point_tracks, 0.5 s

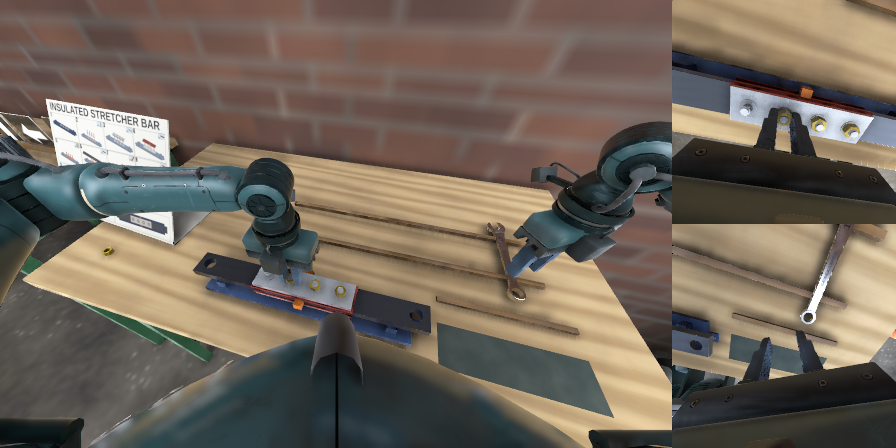R 330 73 391, 0 69 72, 97 -18 18, 34. L -88 101 434, 0 70 72, 97 19 -18, 18. Base. Head 0 46. Camera 459, 0 -70 -72
0: (577.7, 215.7, 0.305)
1: (511.3, 268.4, 0.387)
2: (536.6, 261.7, 0.396)
10: (278.8, 234.1, 0.348)
11: (298.9, 277.3, 0.430)
12: (280.7, 272.8, 0.437)
base: (0.000, 0.000, 0.000)
head: (0.002, 0.801)

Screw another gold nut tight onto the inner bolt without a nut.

0: (577.4, 215.5, 0.305)
1: (511.1, 268.2, 0.387)
2: (536.3, 261.6, 0.396)
10: (278.5, 234.1, 0.348)
11: (290.2, 279.5, 0.427)
12: (289.2, 270.7, 0.440)
